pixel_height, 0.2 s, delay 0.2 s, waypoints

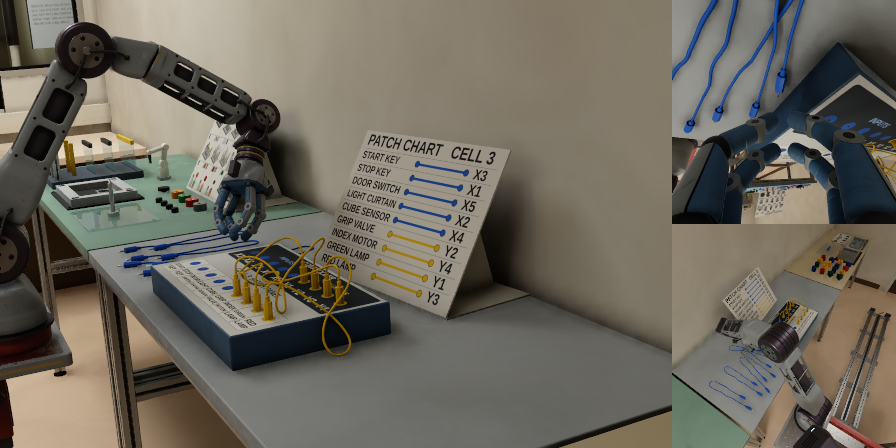R -230 423 1742, -20 81 -55, 87 -11 -48, 8, tips 18 -12 146, 18 12 146, -18 11 146, -18 -11 147. Base. Camera 510, -1 23 97, 100 6 0

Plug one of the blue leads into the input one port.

R238232080476497522510t500495500i500505500m500506500r500495500 B500501500
